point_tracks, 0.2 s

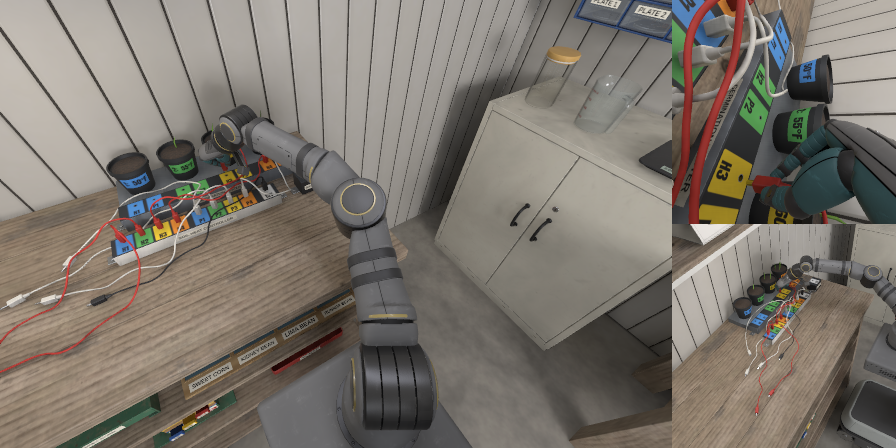R -303 -160 791, -1 15 99, -100 1 -1, 2, tips 13 28 105, 14 47 106, 6 38 53. Base. Head -30 49. Camera 571, 0 -66 -75
0: (201.1, 144.0, 0.672)
1: (225.0, 162.6, 0.791)
2: (216.6, 162.7, 0.791)
3: (0.013, 0.028, 0.105)
4: (0.014, 0.047, 0.106)
5: (0.006, 0.038, 0.053)
base: (0.000, 0.000, 0.000)
head: (-0.532, 0.849)

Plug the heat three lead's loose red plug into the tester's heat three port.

0: (201.5, 144.4, 0.671)
1: (224.7, 163.3, 0.790)
2: (217.1, 163.3, 0.790)
3: (0.014, 0.038, 0.102)
4: (0.016, 0.036, 0.102)
